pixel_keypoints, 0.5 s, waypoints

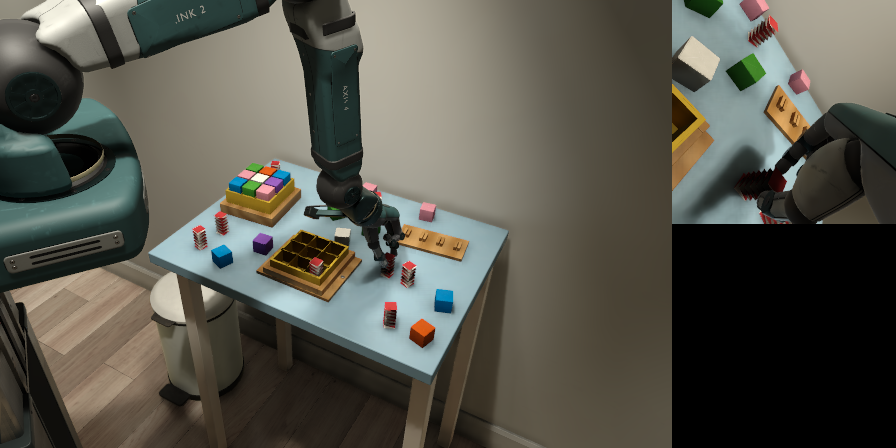R 102 62 1103, 22 87 44, 56 -48 68, 12, tips 15 28 124, 15 66 125, 7 44 74. Base. Camera 743, 2 -81 -59

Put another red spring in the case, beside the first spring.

R540464500548550503554541496t500505500i501494500m500500499 B500500500
